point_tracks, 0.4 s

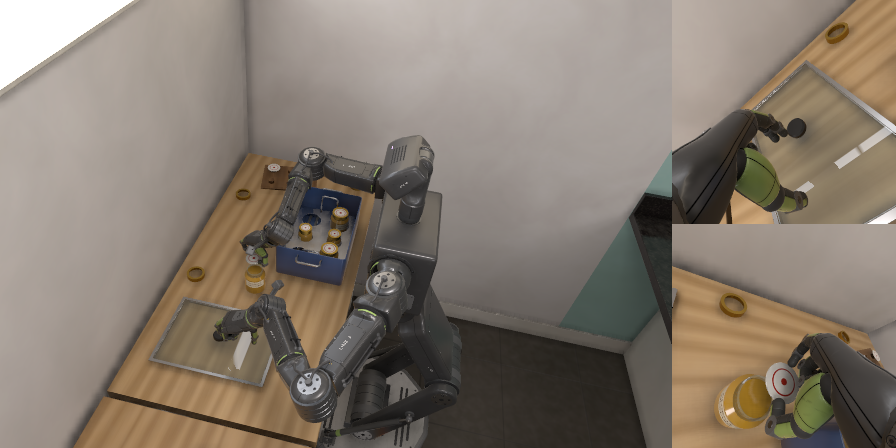R -268 117 1683, -9 72 68, -73 -51 45, 29, tips 17 18 107, 16 79 108, 6 45 65, -10 42 57, -22 41 52. L -280 324 1478, -8 73 68, 95 25 -16, 76, tips 15 -1 124, 23 -92 126, 6 -93 125, -10 -40 66, -22 -39 60. Base. Camera 1348, 9 -73 -68
0: (253.0, 232.5, 1.601)
1: (258.7, 262.5, 1.672)
2: (249.0, 254.4, 1.694)
3: (0.017, 0.018, 0.107)
4: (0.016, 0.079, 0.108)
5: (0.006, 0.045, 0.065)
6: (-0.010, 0.042, 0.057)
7: (-0.022, 0.041, 0.052)
10: (236.2, 309.3, 1.397)
11: (253.7, 339.6, 1.471)
12: (223.1, 330.0, 1.486)
13: (0.015, -0.001, 0.124)
14: (0.023, -0.092, 0.126)
15: (0.006, -0.093, 0.125)
16: (-0.010, -0.040, 0.066)
17: (-0.022, -0.039, 0.060)
base: (0.000, 0.000, 0.000)

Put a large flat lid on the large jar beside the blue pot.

0: (253.8, 239.8, 1.581)
1: (258.0, 268.6, 1.655)
2: (251.1, 262.8, 1.670)
3: (0.015, 0.020, 0.106)
4: (0.016, 0.073, 0.107)
7: (-0.021, 0.040, 0.053)
10: (236.2, 309.3, 1.397)
11: (253.7, 339.7, 1.470)
12: (223.0, 330.1, 1.486)
16: (-0.010, -0.040, 0.067)
17: (-0.022, -0.040, 0.059)
